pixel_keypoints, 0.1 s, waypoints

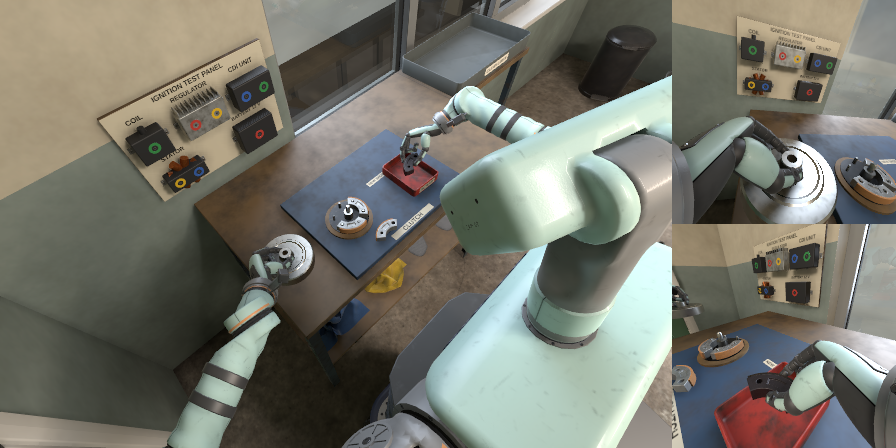R 207 -176 942, -25 95 20, -90 -31 31, 11, tips 13 23 104, 12 56 105, 6 38 53. L -113 67 740, 56 -23 80, 78 47 -41, 12, tips 13 -22 104, 12 -55 105, 6 -38 53. Base. Camera 1529, -9 -56 -82

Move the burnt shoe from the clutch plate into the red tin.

R585349517576414518569411515t501514496i502486496m500500500 L405573499451548502444541495t505472488i506528487m500500500 B500500500
